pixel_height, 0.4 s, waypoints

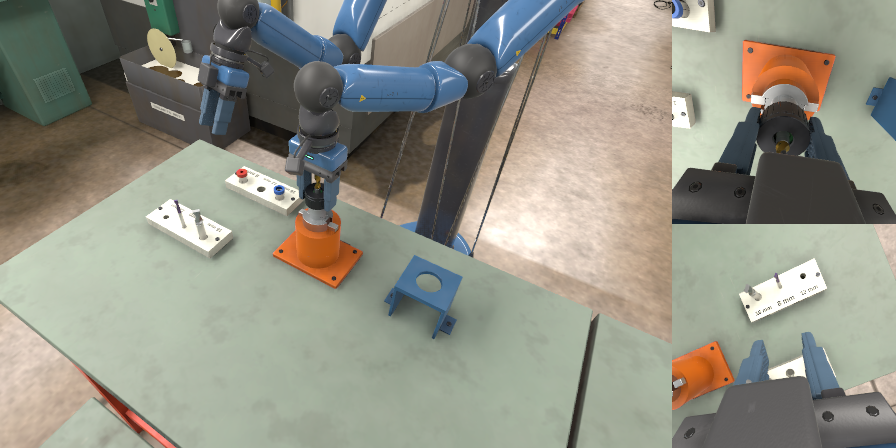R -239 457 741, -31 90 -31, -70 0 71, 38. L -19 520 593, 0 100 0, 83 0 -56, 49. Base. Camera 694, 2 71 71, 100 -3 0

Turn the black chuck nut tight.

R212123237500500500500 L317195174500504500527 B500500500
